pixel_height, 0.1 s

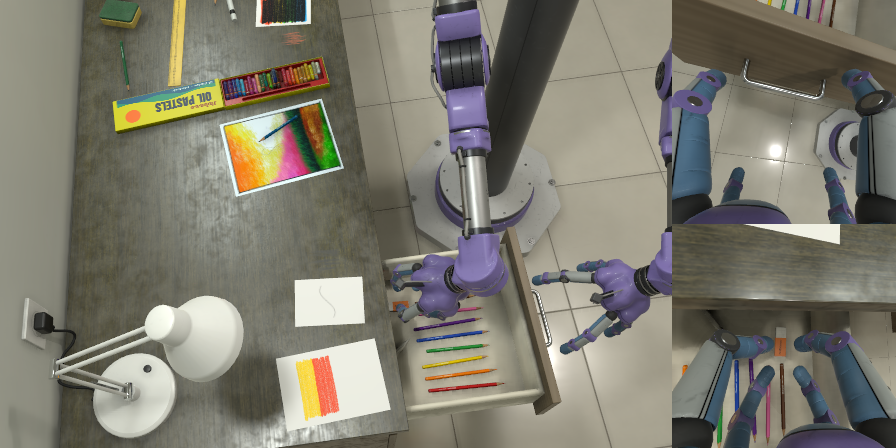R 90 1405 471, -46 88 10, 56 20 80, 47, tips 0 -33 179, 33 0 179, 0 33 179, -33 0 179. L 459 1416 445, -51 86 1, -78 -47 41, 195, tips 0 110 179, 110 0 179, 0 -110 179, -110 0 179. Camera 1492, -5 90 42, 100 6 0

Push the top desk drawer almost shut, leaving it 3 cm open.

R413292136508504498501t500501500i500500500m500500500r500500500 L575305077i500500500m500500500
